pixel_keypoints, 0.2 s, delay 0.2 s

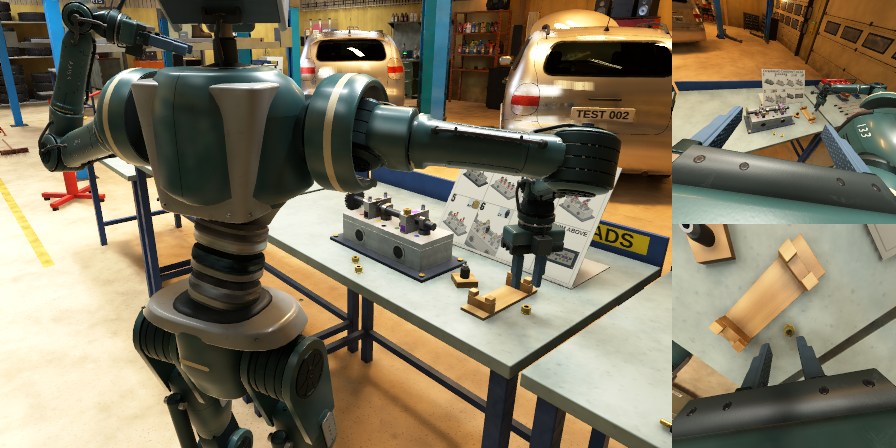R 395 119 1048, -1 94 35, 99 -5 15, 35. L -329 -380 1094, 94 23 26, 17 34 -92, 110. Base. Camera 554, -1 -94 -35

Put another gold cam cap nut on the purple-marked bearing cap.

R698515505678596502701592507 L291211500
